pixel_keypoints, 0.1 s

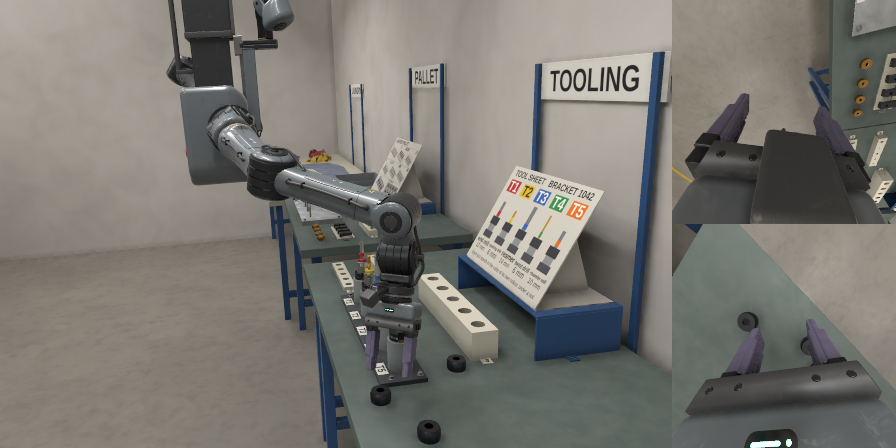R 99 266 1003, -9 100 -2, -89 -7 45, 61. L -339 -204 2242, 5 97 25, 97 1 -26, 94. Base. Camera 1446, -5 -97 -25

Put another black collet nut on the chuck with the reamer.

R563625495581727495539719484 L416383500 B500500500
